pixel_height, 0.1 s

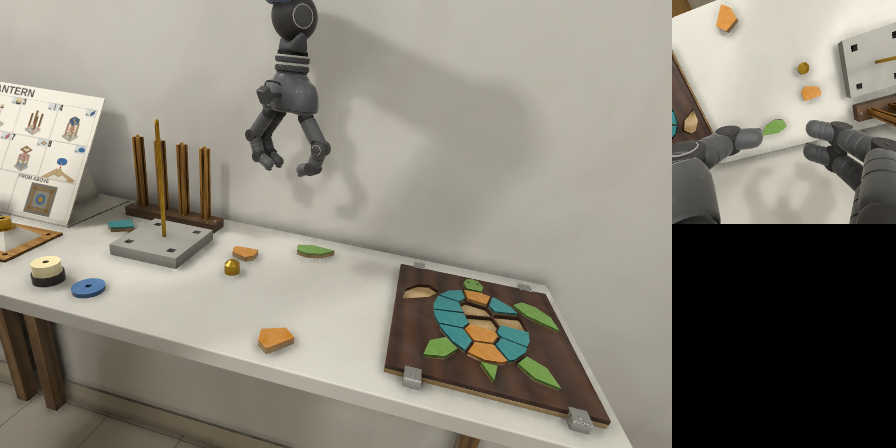R -71 208 722, 2 100 -1, -84 2 54, 49, tips 0 -36 159, 15 34 160, -15 35 160. Base. Camera 409, 5 39 92, 99 -11 0

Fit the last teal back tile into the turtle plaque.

R257163200501482502499t500500500i500500500m500500500 B500500500
